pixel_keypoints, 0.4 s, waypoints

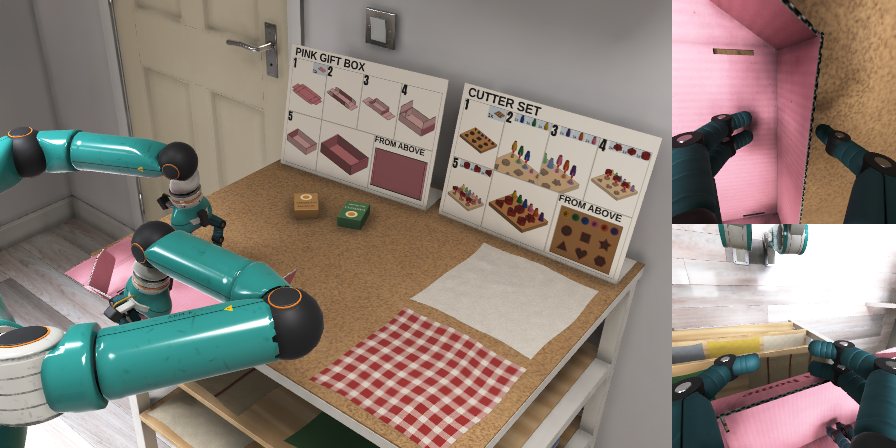R -335 199 1326, -24 72 65, -76 -56 34, 47, tips 0 -32 129, 12 31 131, -12 32 131. L -270 69 1535, 8 78 62, 60 -53 59, 68, tips 0 43 143, 12 -42 144, -12 -42 144. Base. Camera 897, 0 -85 -53

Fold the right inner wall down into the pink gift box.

R321595508327678509304646507t500500501i500500500m500500500 L355479500380533499351567501t500500500i500499500m500499500 B500500500
